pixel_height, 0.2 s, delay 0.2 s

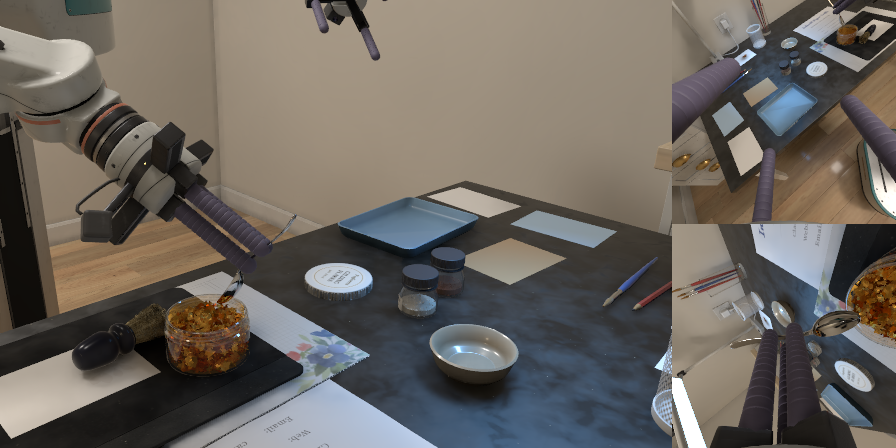R -72 240 547, 79 58 -22, -62 74 -27, 12. L 46 67 1137, 20 43 -88, -98 3 -21, 116. Camera 376, 1 36 93, 100 -2 0

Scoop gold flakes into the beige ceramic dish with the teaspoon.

R253252134500500499497 L361026308
